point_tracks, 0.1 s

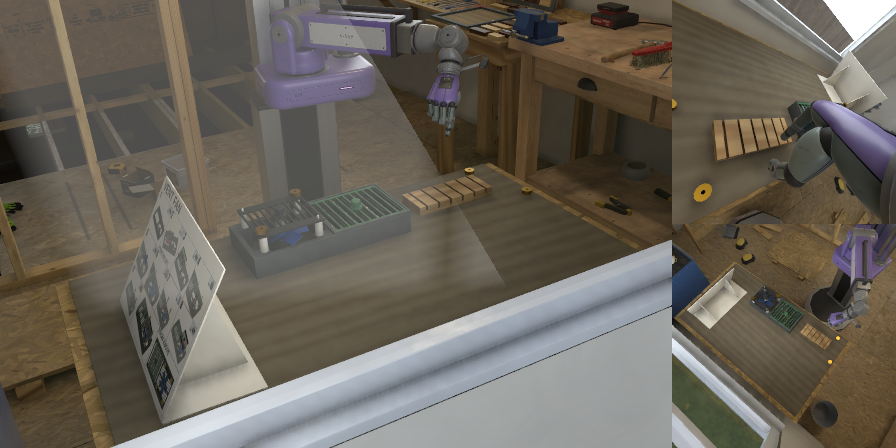R 297 -252 1879, 6 88 47, -33 46 -82, 16, tips 15 23 122, 15 72 123, 6 37 86, -9 32 78, -18 32 70. Base. Camera 870, -7 -88 -48
0: (449.1, 82.6, 1.822)
1: (449.7, 124.6, 1.894)
2: (447.0, 129.5, 1.864)
3: (0.015, 0.023, 0.122)
4: (0.015, 0.072, 0.123)
5: (0.006, 0.037, 0.086)
6: (-0.009, 0.032, 0.078)
7: (-0.018, 0.032, 0.070)
base: (0.000, 0.000, 0.000)

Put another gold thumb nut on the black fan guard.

0: (463.3, 78.8, 1.856)
1: (463.1, 120.1, 1.929)
2: (462.2, 124.9, 1.898)
3: (0.015, 0.022, 0.122)
4: (0.015, 0.073, 0.123)
5: (0.006, 0.036, 0.087)
7: (-0.018, 0.032, 0.071)
